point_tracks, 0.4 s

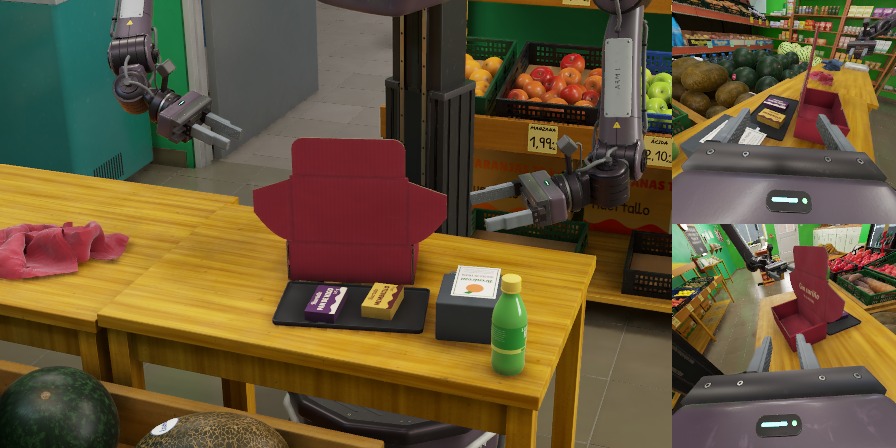R -195 -157 2038, 87 43 -24, -44 48 -76, 34. L 245 -22 1835, -97 22 -3, -12 -42 90, 96. Camera 909, -2 -91 -42
0: (172.7, 110.2, 2.066)
1: (235.7, 130.4, 2.058)
2: (220.3, 143.1, 2.017)
10: (555.4, 193.4, 1.839)
11: (476.0, 195.4, 1.887)
12: (493.3, 224.5, 1.783)

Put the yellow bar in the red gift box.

0: (170.2, 112.1, 1.989)
1: (234.5, 139.0, 2.001)
2: (221.9, 151.1, 1.956)
10: (543.6, 216.3, 1.767)
11: (467.9, 222.3, 1.840)
12: (472.6, 253.1, 1.735)
